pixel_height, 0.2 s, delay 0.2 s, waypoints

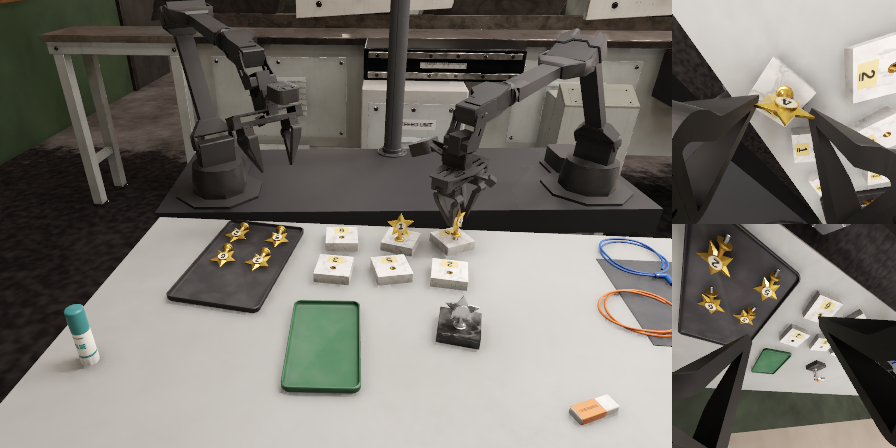R -118 364 900, 22 93 -29, 79 1 61, 64. L 233 455 845, -1 100 0, -69 -1 -72, 48. Camera 526, 0 49 87, 100 0 0

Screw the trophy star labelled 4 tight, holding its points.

R276162162499499499500 L456215070499590499490
